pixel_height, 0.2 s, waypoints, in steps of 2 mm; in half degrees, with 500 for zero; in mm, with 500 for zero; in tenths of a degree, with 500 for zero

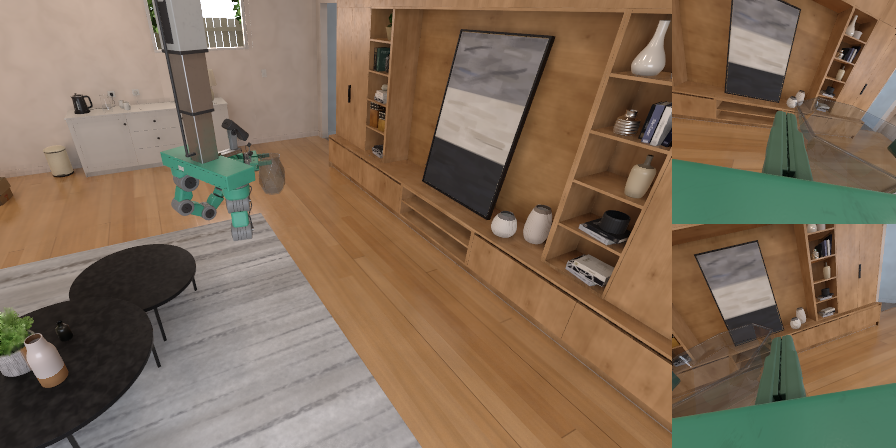R -392 850 2228, 98 -4 19, 19 -1 -98, 0. L -430 856 2376, 96 -2 27, 27 -1 -96, 0. Base. Camera 2021, 0 50 86, 100 0 0

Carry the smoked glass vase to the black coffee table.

R271161584500495500501 L269154585501503499501 B455543509
